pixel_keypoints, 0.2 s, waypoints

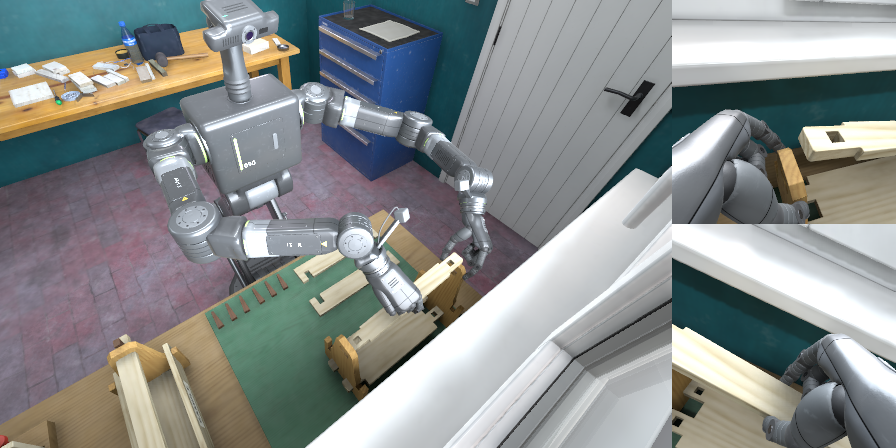R 155 170 718, 23 49 84, 60 61 -52, 19, tips 15 23 124, 15 70 125, 6 45 63, -10 43 56, -22 42 51. L 301 104 812, -53 79 30, -61 -60 52, 34, tips 15 -14 124, 16 -83 125, 6 -45 63, -10 -43 56, -22 -42 51. Base. Camera 880, 1 -66 -75

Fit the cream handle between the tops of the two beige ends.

R564586504563608498570620508t501519495i502481495m500500500r500500500l501499501 L649505501611553497623568506t500478496i502521497m500500500r500500500l500500500 B500500500
